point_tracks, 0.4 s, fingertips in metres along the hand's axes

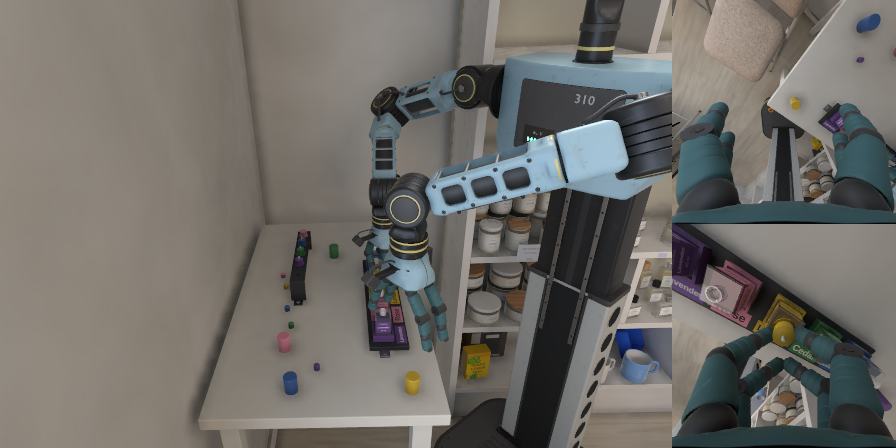R 125 119 1171, 5 89 46, -53 -37 76, 16, tips 19 -16 130, 19 16 130, -19 6 127, -19 -7 127. L 120 160 766, 4 89 46, -59 -35 73, 112, tips 19 66 131, 19 -66 131, -19 -66 131, -19 66 131. Base. Camera 741, -4 -89 -46
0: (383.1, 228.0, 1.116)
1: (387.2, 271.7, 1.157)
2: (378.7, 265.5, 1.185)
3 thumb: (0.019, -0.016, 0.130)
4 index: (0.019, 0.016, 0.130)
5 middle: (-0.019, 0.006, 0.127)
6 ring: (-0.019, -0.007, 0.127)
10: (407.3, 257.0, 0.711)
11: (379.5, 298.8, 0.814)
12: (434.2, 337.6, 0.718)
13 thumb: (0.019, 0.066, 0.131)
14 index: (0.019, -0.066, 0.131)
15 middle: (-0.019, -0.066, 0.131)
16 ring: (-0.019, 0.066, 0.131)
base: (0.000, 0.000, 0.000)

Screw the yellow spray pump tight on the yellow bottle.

0: (383.7, 231.8, 1.100)
1: (381.8, 275.0, 1.146)
2: (385.4, 270.9, 1.163)
3 thumb: (0.019, -0.006, 0.127)
4 index: (0.019, 0.000, 0.123)
5 middle: (-0.019, 0.001, 0.125)
6 ring: (-0.019, -0.001, 0.125)
10: (407.0, 257.2, 0.710)
11: (379.3, 298.9, 0.814)
12: (433.9, 337.7, 0.718)
